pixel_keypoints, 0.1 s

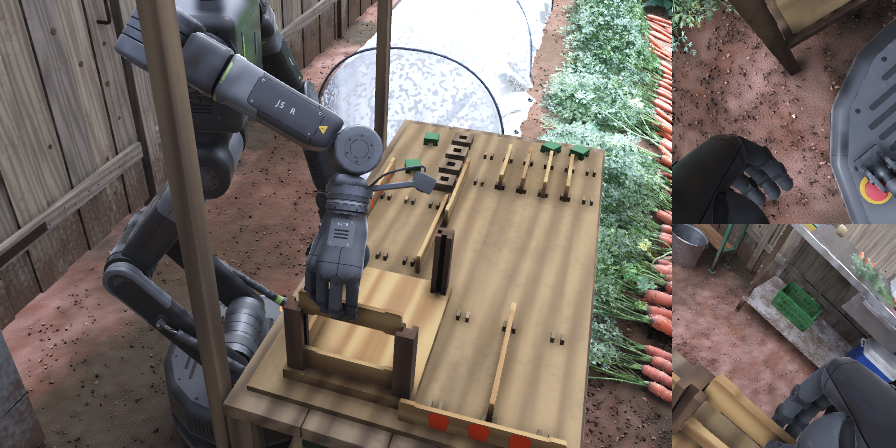R 19 120 935, 1 82 57, -23 56 -80, 3, tips 15 36 125, 21 54 126, 4 54 125, -13 51 122, -28 51 109. L -62 107 2047, -63 57 52, -75 -60 -26, 42, tips 15 -18 125, 21 -75 125, 4 -75 125, -12 -76 122, -27 -78 109. Base. Camera 1672, -1 -82 -57

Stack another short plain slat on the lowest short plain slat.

R512544515514634512511648516t501514496i499489496m500498499r500498499l500500500 L504517500473542501486557499t500500499i500500500m500500500r500500500l500500500 B500500500
